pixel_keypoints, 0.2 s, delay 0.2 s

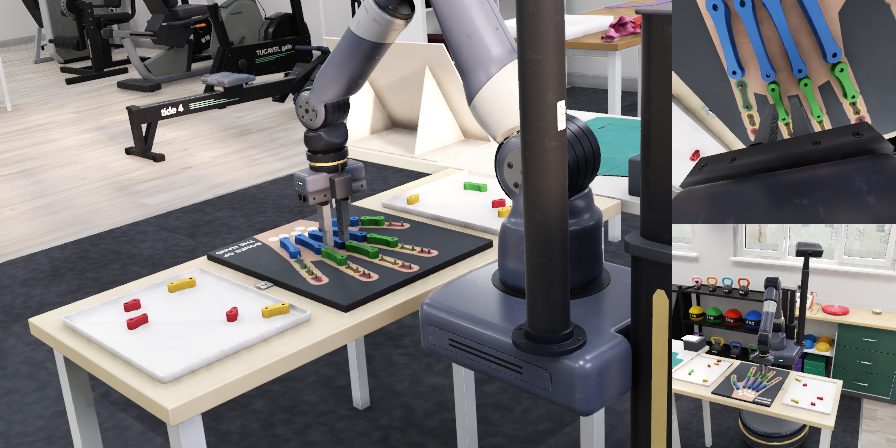R 0 20 1571, 10 94 32, 85 -24 47, 20. Base. Camera 1375, -10 -94 -32

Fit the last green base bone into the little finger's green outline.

R524385540521488539539479539 B500500500
